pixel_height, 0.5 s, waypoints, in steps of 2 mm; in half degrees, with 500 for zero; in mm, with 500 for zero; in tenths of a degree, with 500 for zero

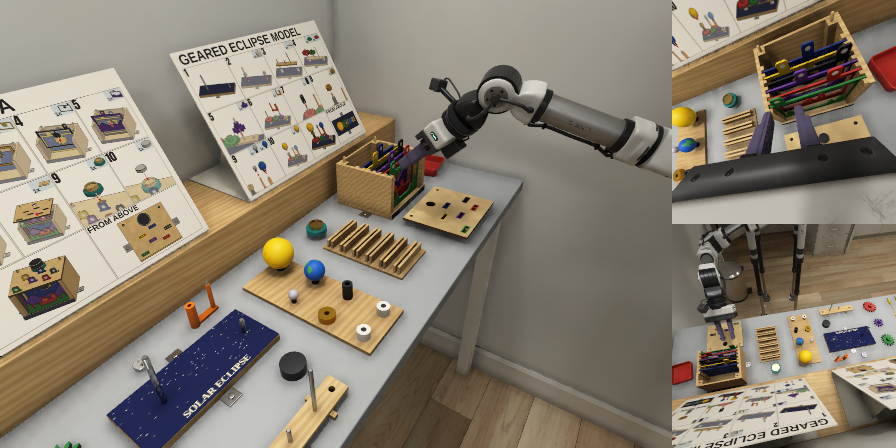R 138 373 797, -58 73 37, 63 11 77, 30. Base. Camera 1260, -2 55 83, 100 4 0

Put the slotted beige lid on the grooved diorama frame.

R442175430466532548500 B500500500
